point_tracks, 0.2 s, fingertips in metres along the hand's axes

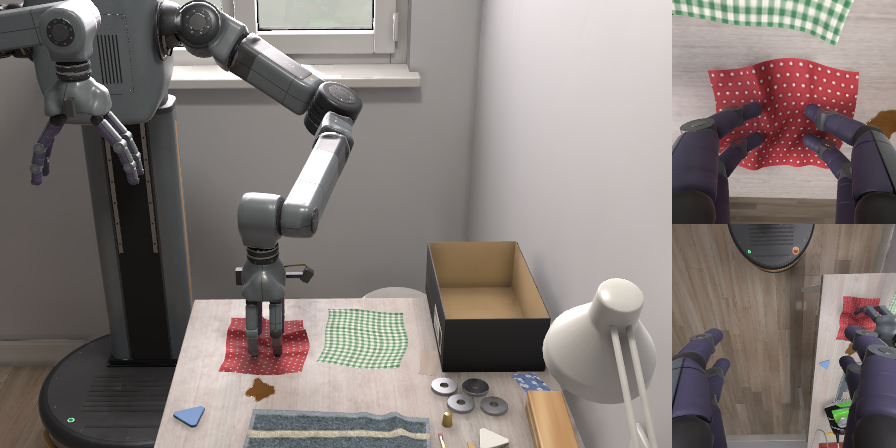R -456 -96 1572, 1 90 43, 100 -1 0, 151, tips 22 -87 176, 22 87 176, -22 87 176, -22 -87 176. L -134 223 1668, 1 90 43, 1 43 -90, 53, tips 22 35 176, 22 -37 176, -22 -37 176, -22 36 176. Camera 1687, -1 -90 -43
0: (77.9, 108.2, 1.521)
1: (40.0, 171.4, 1.572)
2: (133.4, 170.6, 1.573)
3 thumb: (0.022, -0.087, 0.176)
4 index: (0.022, 0.087, 0.176)
5 middle: (-0.022, 0.087, 0.176)
6 ring: (-0.022, -0.087, 0.176)
10: (263.4, 283.8, 1.615)
11: (264.9, 348.0, 1.635)
12: (267.2, 327.2, 1.700)
13 thumb: (0.022, 0.035, 0.176)
14 index: (0.022, -0.037, 0.176)
15 middle: (-0.022, -0.037, 0.176)
16 ring: (-0.022, 0.036, 0.176)

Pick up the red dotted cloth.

0: (78.1, 108.4, 1.520)
1: (40.1, 171.6, 1.571)
2: (133.6, 170.8, 1.572)
10: (263.4, 286.7, 1.614)
11: (265.1, 349.7, 1.637)
12: (267.2, 331.3, 1.695)
13 thumb: (0.022, 0.030, 0.176)
14 index: (0.022, -0.032, 0.176)
15 middle: (-0.022, -0.032, 0.176)
16 ring: (-0.022, 0.032, 0.176)
